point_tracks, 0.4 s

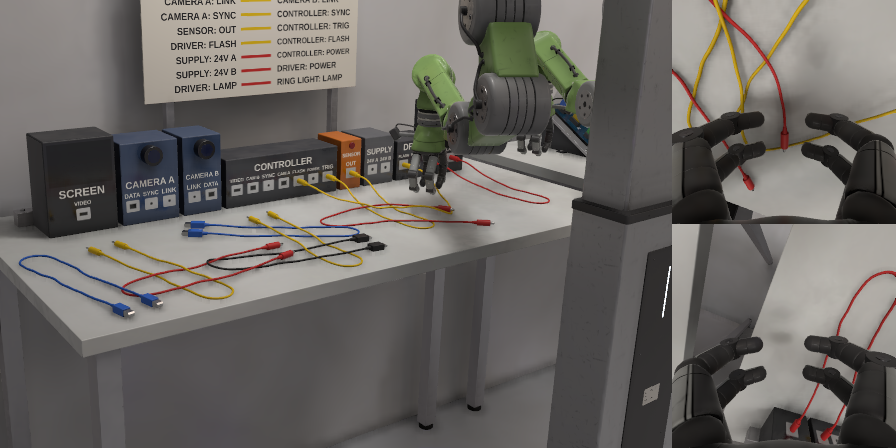R 489 -173 2153, -3 95 30, -48 25 -84, 40, tips 18 -28 131, 18 28 130, -18 28 131, -18 -28 131. L 201 -72 1921, -2 95 30, 36 -27 89, 40, tips 18 28 130, 18 -27 130, -18 -27 130, -18 27 130. Base. Camera 551, 2 -95 -30
0: (537.8, 104.6, 2.117)
1: (536.4, 150.7, 2.179)
2: (529.3, 155.1, 2.128)
3: (0.018, -0.028, 0.131)
4: (0.018, 0.028, 0.130)
5: (-0.018, 0.028, 0.131)
6: (-0.018, -0.028, 0.131)
10: (429.3, 136.7, 1.885)
11: (429.8, 187.1, 1.948)
12: (422.7, 193.6, 1.894)
13: (0.018, 0.028, 0.130)
14: (0.018, -0.027, 0.130)
15: (-0.018, -0.027, 0.130)
16: (-0.018, 0.027, 0.130)
base: (0.000, 0.000, 0.000)

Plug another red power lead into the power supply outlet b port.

0: (537.8, 104.6, 2.117)
1: (536.4, 150.7, 2.179)
2: (529.3, 155.2, 2.128)
10: (429.9, 148.4, 1.892)
11: (429.2, 198.7, 1.950)
12: (424.0, 204.1, 1.909)
13: (0.018, 0.022, 0.130)
14: (0.018, -0.019, 0.130)
15: (-0.018, -0.019, 0.130)
16: (-0.018, 0.019, 0.130)
